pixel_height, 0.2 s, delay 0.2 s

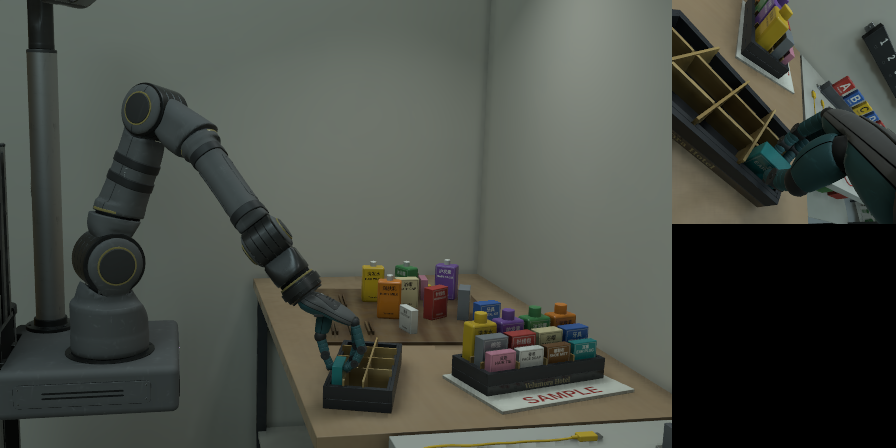R 14 409 1197, 4 100 -7, 98 -5 -19, 15, tips 12 26 105, 18 53 106, 3 54 105. Base. Camera 470, 0 16 99, 100 -2 0

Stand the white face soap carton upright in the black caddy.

R338363060500500500512t500494500i500507500m500505500 B500500500
